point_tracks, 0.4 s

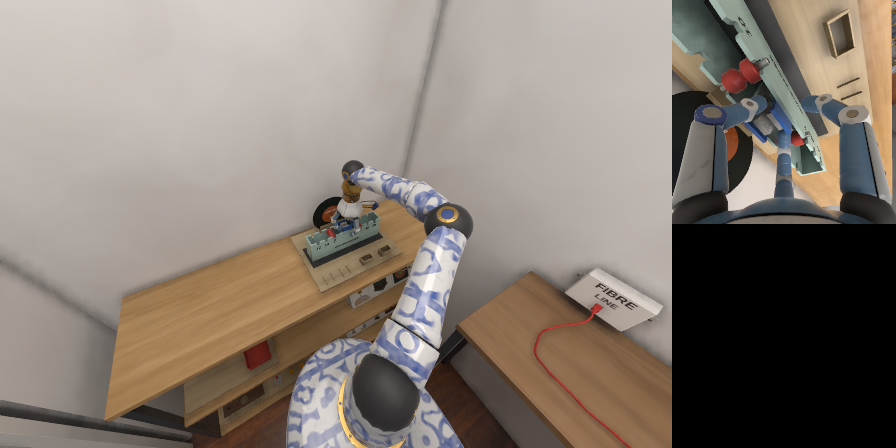R 47 16 877, -3 70 71, -50 61 -62, 46, tips 0 -31 146, 26 16 146, -28 16 147. Base. Camera 1533, 0 -73 -68
0: (349.3, 203.6, 0.791)
1: (350.8, 221.9, 0.897)
2: (342.9, 232.4, 0.856)
3: (0.000, -0.031, 0.146)
4: (0.026, 0.016, 0.146)
5: (-0.028, 0.016, 0.147)
base: (0.000, 0.000, 0.000)

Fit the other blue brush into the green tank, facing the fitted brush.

0: (349.1, 203.4, 0.790)
1: (350.6, 222.2, 0.894)
2: (343.1, 232.2, 0.855)
3: (0.000, -0.030, 0.146)
4: (0.026, 0.015, 0.146)
5: (-0.026, 0.015, 0.147)
